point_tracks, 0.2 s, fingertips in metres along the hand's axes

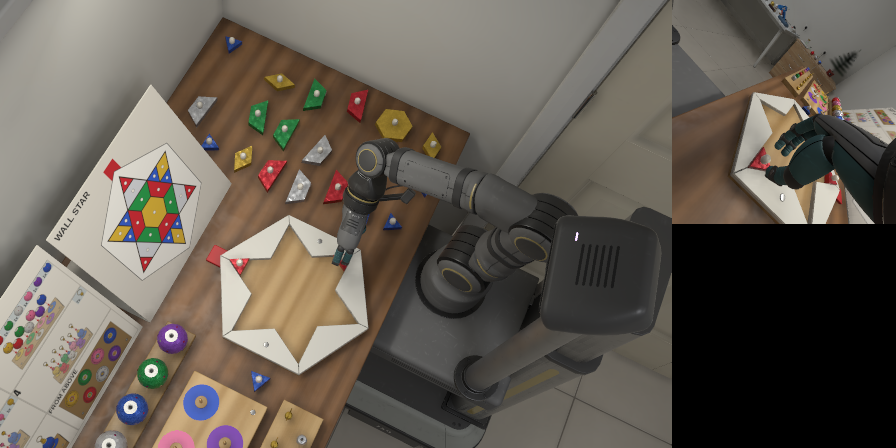R 19 50 1491, -14 38 91, -39 83 -40, 24, tips 12 22 104, 20 58 105, 5 58 105. Base. Camera 1461, 11 -36 -93
0: (355.0, 225.1, 1.381)
1: (349.2, 239.4, 1.500)
2: (340.4, 258.7, 1.482)
3 thumb: (0.012, 0.022, 0.104)
4 index: (0.020, 0.058, 0.105)
5 middle: (0.005, 0.058, 0.105)
base: (0.000, 0.000, 0.000)

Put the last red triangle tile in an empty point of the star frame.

0: (359.3, 208.1, 1.381)
1: (354.8, 224.0, 1.499)
2: (343.5, 242.1, 1.482)
3 thumb: (0.012, 0.021, 0.104)
